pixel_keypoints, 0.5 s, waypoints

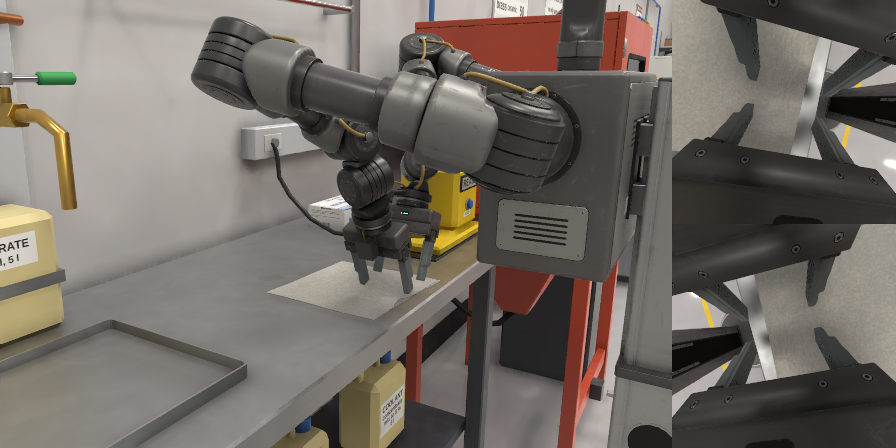R 121 88 1137, -20 98 -5, -83 -14 55, 82. L 91 105 1095, 20 85 49, 82 13 -55, 82. Camera 405, 0 -97 -24

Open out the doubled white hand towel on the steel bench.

R573490504585589504538574504 L534524508566611511526598503
